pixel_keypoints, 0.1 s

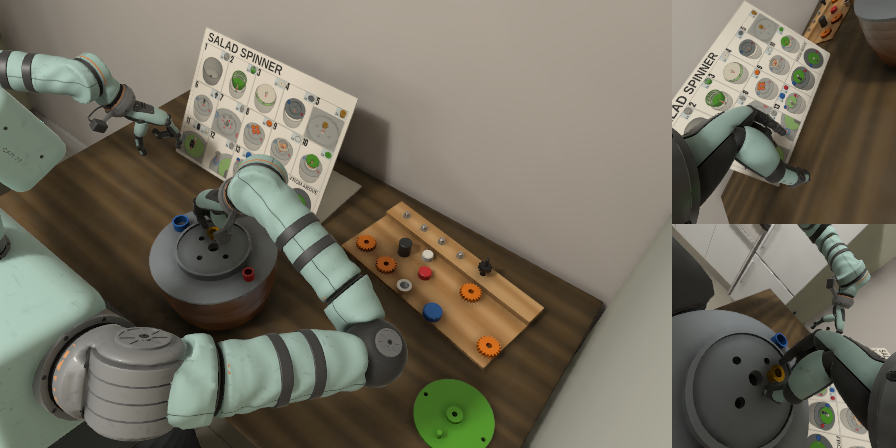R -214 11 971, -11 64 76, -77 -54 34, 21, tips 13 15 104, 13 61 105, 5 37 62. L -362 -159 1152, -3 68 73, -93 24 -27, 39, tips 13 -4 105, 13 -74 105, 5 -37 62. Base. Camera 878, 3 -68 -74

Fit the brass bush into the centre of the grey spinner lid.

R367432502384515499369500499t500502500i500500500m500500499 L313312500312388501338380499t500500500i500500500m500500500 B500500500
